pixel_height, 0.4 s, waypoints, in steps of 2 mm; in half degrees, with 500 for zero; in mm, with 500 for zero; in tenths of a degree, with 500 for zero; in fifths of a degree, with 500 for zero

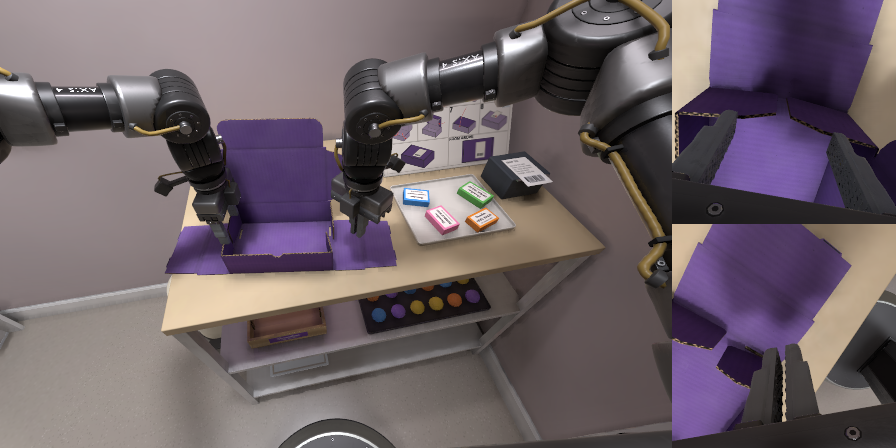R 46 461 394, 0 100 -1, 77 0 -64, 5. L -244 488 430, 0 100 1, -1 -1 100, 74. Base. Head -4 49. Camera 1408, 0 75 66, 100 0 0

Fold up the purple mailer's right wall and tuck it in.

R393222457500433500495 L229226455498500500501 B500500500
